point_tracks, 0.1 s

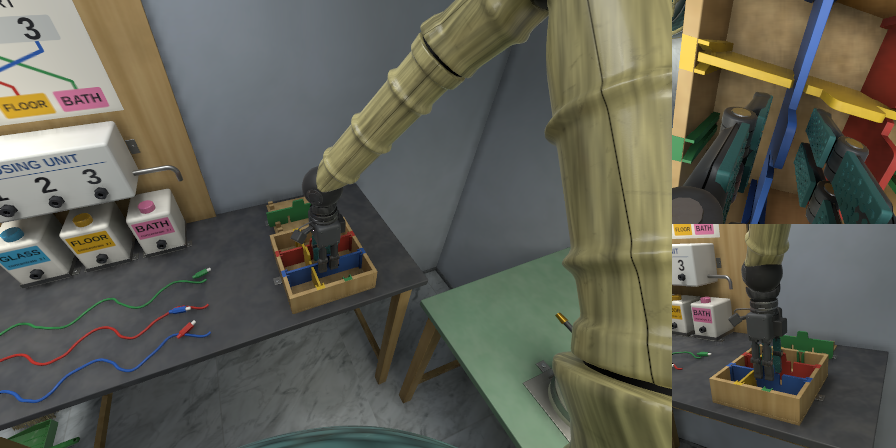R -28 91 794, 0 74 68, -36 -63 69, 31. Camera 1460, 0 -74 -67
0: (323.1, 224.2, 0.713)
1: (327.7, 265.0, 0.776)
2: (321.2, 251.1, 0.811)

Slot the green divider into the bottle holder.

0: (322.7, 222.3, 0.707)
1: (327.3, 263.5, 0.771)
2: (320.8, 249.5, 0.806)
